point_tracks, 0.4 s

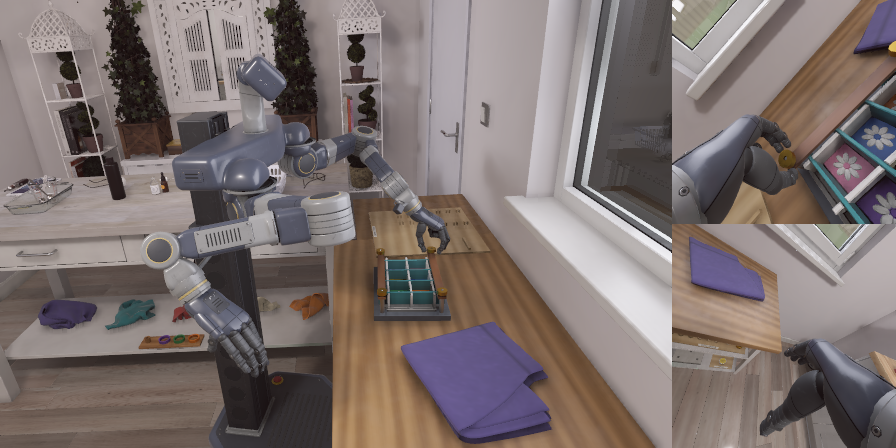R -187 245 853, 6 92 40, 90 13 -42, 96, tips 15 -12 123, 21 106 124, 4 106 125, -13 107 122, -28 104 102. L 305 79 1447, 9 92 39, -95 -3 30, 32, tips 15 -23 124, 24 -70 125, 6 -70 125, -10 -40 66, -21 -39 59. Base. Camera 755, -5 -92 -40
0: (226.0, 299.0, 0.806)
1: (211.4, 345.9, 0.877)
2: (261.4, 361.0, 0.829)
3: (0.015, -0.012, 0.123)
4: (0.021, 0.106, 0.124)
5: (0.004, 0.106, 0.125)
6: (-0.013, 0.107, 0.122)
7: (-0.028, 0.104, 0.102)
10: (430.3, 212.9, 1.400)
11: (422.5, 247.3, 1.454)
12: (439.1, 248.1, 1.439)
13: (0.015, -0.023, 0.124)
14: (0.024, -0.070, 0.125)
15: (0.006, -0.070, 0.125)
16: (-0.010, -0.040, 0.066)
17: (-0.021, -0.039, 0.059)
base: (0.000, 0.000, 0.000)

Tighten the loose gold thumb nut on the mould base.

0: (226.0, 299.5, 0.805)
1: (211.4, 346.3, 0.877)
2: (261.4, 361.5, 0.829)
10: (431.2, 213.0, 1.395)
11: (425.1, 250.0, 1.434)
12: (437.4, 244.7, 1.458)
13: (0.015, -0.023, 0.125)
14: (0.024, -0.070, 0.126)
